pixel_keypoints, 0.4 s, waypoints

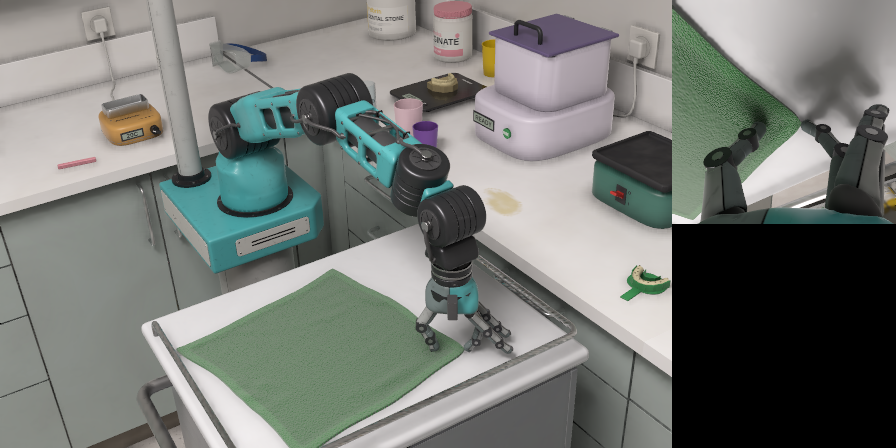R 178 183 1290, 7 86 51, 99 -1 -12, 36, tips 0 -27 122, 19 83 112, 0 24 123, -19 83 112. Camera 859, -7 -86 -51

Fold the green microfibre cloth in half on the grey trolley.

R609583502597679501623678503t500506500i500503497m500492500r500504496
